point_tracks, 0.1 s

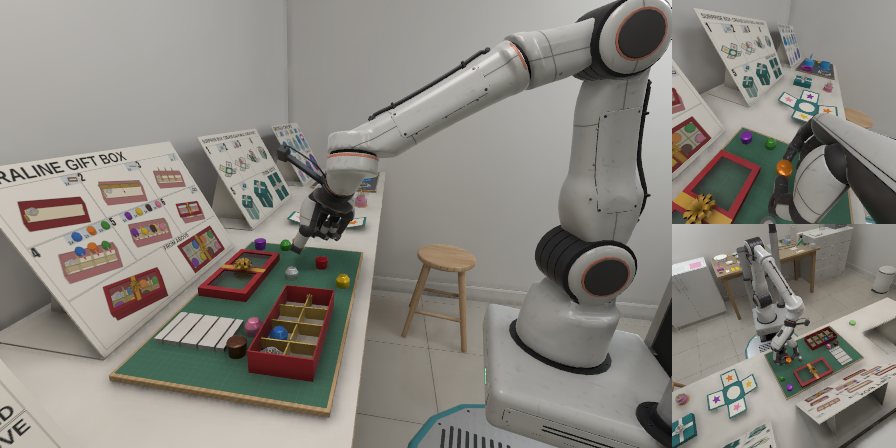R -87 53 764, -45 84 32, 14 -29 95, 12, tips 24 42 154, 25 88 156, 9 63 96, -14 58 85, -31 57 77. Base. Camera 358, 3 -94 -33
0: (319.9, 201.2, 0.726)
1: (295.5, 248.4, 0.749)
2: (298.9, 243.5, 0.779)
3: (0.024, 0.042, 0.154)
4: (0.025, 0.088, 0.156)
5: (0.009, 0.063, 0.096)
6: (-0.014, 0.058, 0.085)
7: (-0.031, 0.057, 0.077)
base: (0.000, 0.000, 0.000)

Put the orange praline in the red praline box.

0: (319.1, 201.0, 0.677)
1: (293.5, 251.4, 0.702)
2: (296.7, 246.7, 0.728)
3: (0.024, 0.044, 0.153)
4: (0.025, 0.085, 0.155)
6: (-0.014, 0.058, 0.086)
7: (-0.030, 0.057, 0.077)
